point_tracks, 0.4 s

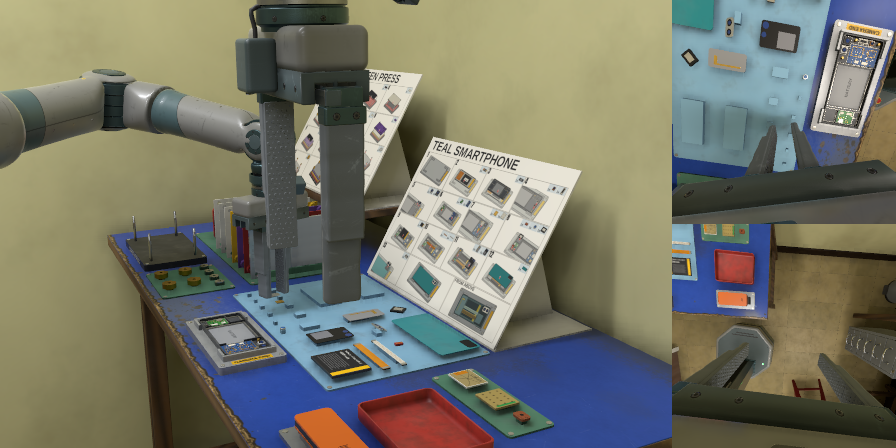R -20 23 573, 2 97 25, 35 23 -91, 128. L -108 111 1330, 1 97 24, -73 18 -66, 27. Base. Camera 1285, -2 -97 -25
0: (303.4, 91.6, 0.542)
1: (279.5, 230.5, 0.640)
2: (343.2, 284.7, 0.505)
10: (270.5, 219.5, 1.301)
11: (262.0, 290.0, 1.314)
12: (283.4, 283.8, 1.345)
base: (0.000, 0.000, 0.000)

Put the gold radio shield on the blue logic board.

0: (304.5, 92.5, 0.542)
1: (280.2, 231.1, 0.640)
2: (344.0, 285.7, 0.505)
10: (276.5, 226.4, 1.344)
11: (266.8, 293.5, 1.364)
12: (291.4, 289.3, 1.383)
